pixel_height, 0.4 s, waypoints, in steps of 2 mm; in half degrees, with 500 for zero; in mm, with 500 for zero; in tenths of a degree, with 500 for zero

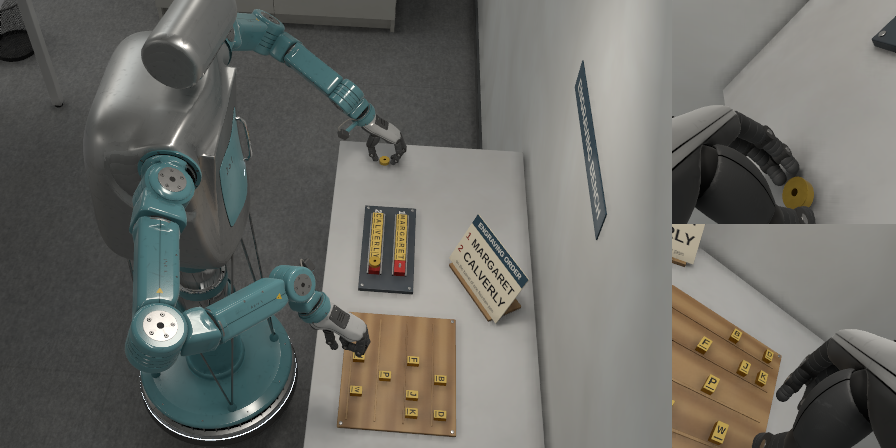R 22 1470 894, 0 100 0, 95 0 -32, 21, tips 15 22 124, 15 72 126, 6 43 74. L 131 1625 1576, 1 100 0, -100 1 9, 31, tips 15 -24 124, 24 -70 125, 7 -69 125. Base. Camera 2446, 0 77 64, 100 0 0

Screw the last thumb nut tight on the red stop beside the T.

R346347488500500500499t500500500i500499500m500500500 L383158408500500500490t500496500i500506500m500506500 B500500500
